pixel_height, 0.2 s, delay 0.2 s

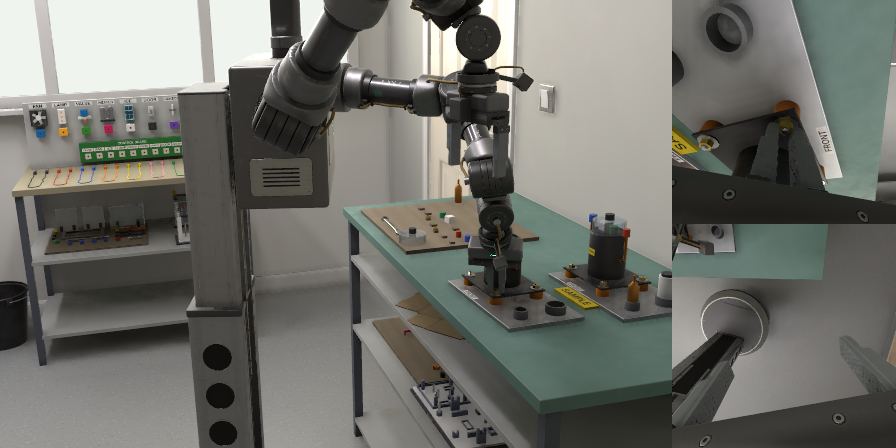R 228 274 1291, 0 100 0, 47 0 -88, 110. L 334 617 1609, 10 94 33, -95 0 30, 12. Base. Camera 666, -1 28 96, 100 3 0

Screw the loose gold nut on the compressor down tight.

R475163392 L495285049500502500513 B500500500
